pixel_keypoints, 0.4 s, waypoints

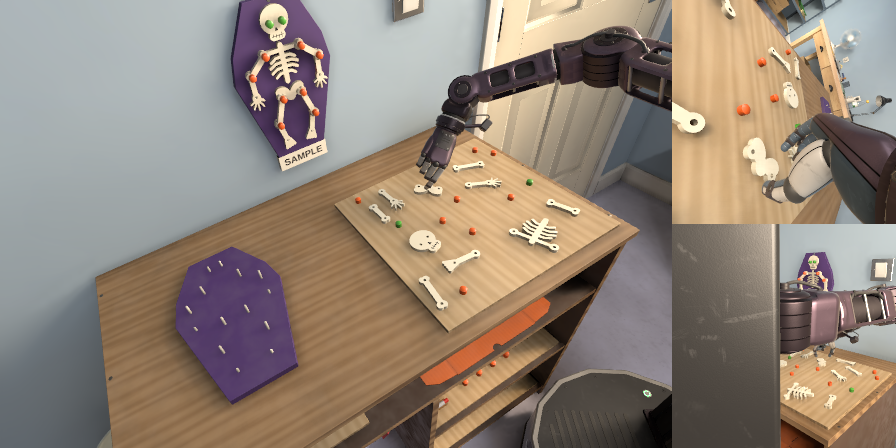R 223 -109 928, -23 60 76, -32 69 -64, 27, tips 13 12 105, 13 66 105, 5 37 62, -8 34 55, -18 33 50. Base. Camera 640, -13 -71 -69

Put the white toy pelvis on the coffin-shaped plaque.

R613390523592437518589452524t500501500i500500500m500500500r500499501l500500500 B500499501
